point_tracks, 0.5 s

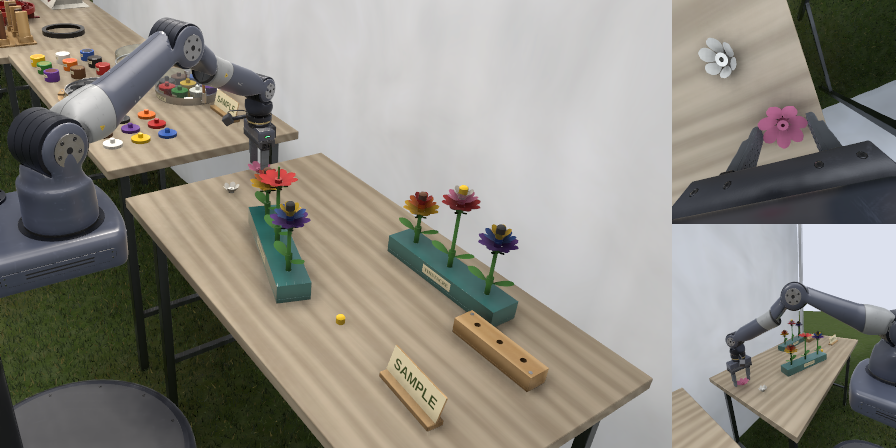R -216 -169 1882, -6 85 52, -48 -48 73, 63. Base. Camera 876, 6 -86 -51
0: (258.0, 123.2, 1.820)
1: (263.9, 169.2, 1.852)
2: (252.2, 156.9, 1.912)
base: (0.000, 0.000, 0.000)

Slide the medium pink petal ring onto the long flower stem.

0: (266.3, 108.9, 1.714)
1: (272.2, 157.7, 1.747)
2: (259.9, 145.5, 1.806)
